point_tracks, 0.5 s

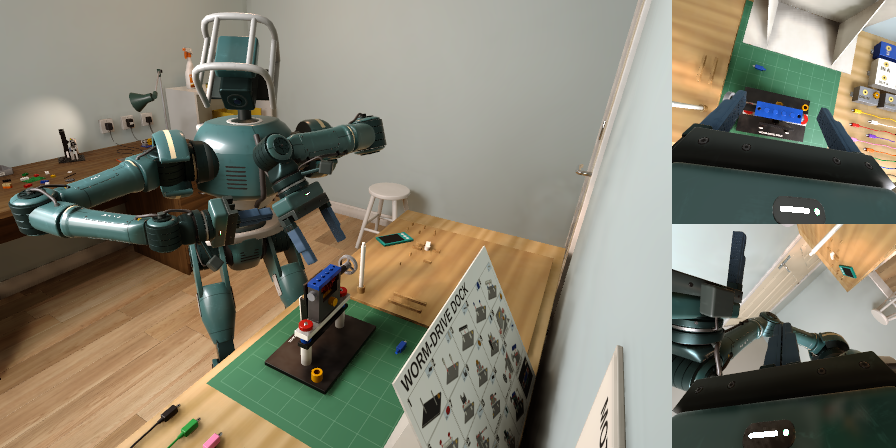R -153 -21 888, 87 -19 46, -27 60 76, 0. L -21 43 806, 49 87 8, -50 36 -79, 100. Base. Camera 637, 3 -91 -42
0: (209.4, 223.7, 0.833)
1: (265.6, 210.5, 0.881)
2: (264.3, 216.1, 0.896)
10: (294.3, 191.8, 0.795)
11: (307.7, 257.8, 0.759)
12: (339.4, 233.5, 0.853)
base: (0.000, 0.000, 0.000)

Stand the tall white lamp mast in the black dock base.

0: (209.3, 223.7, 0.833)
1: (265.7, 209.7, 0.879)
2: (264.1, 216.7, 0.898)
10: (294.3, 191.9, 0.795)
11: (307.7, 257.9, 0.759)
12: (339.4, 233.6, 0.853)
base: (-0.008, 0.018, 0.053)
